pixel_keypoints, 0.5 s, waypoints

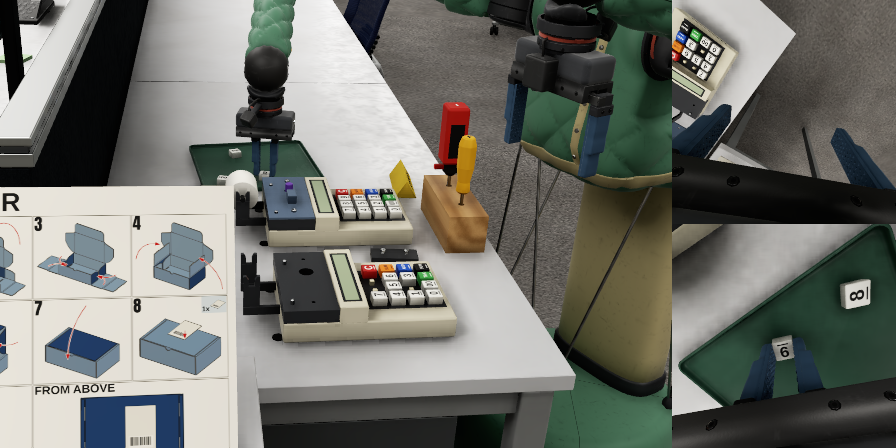R -143 -111 1814, -5 90 43, -99 -9 7, 21. L 249 -88 1050, -5 90 43, 55 38 -74, 110. Base. Camera 711, 5 -90 -43

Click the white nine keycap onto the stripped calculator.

R436283464440372466431372463 L727234500752413500672360500 B500500500
